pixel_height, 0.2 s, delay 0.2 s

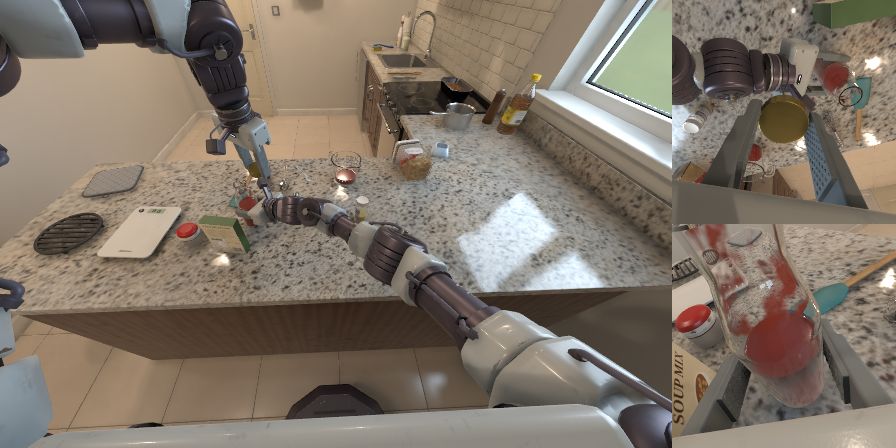R -296 518 535, -81 37 45, 49 0 87, 62. L -189 325 458, 1 99 14, -84 -7 53, 43. Camera 598, 0 75 66, 100 0 0

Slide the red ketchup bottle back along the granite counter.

R246208064499495500524 L257170274501605515491
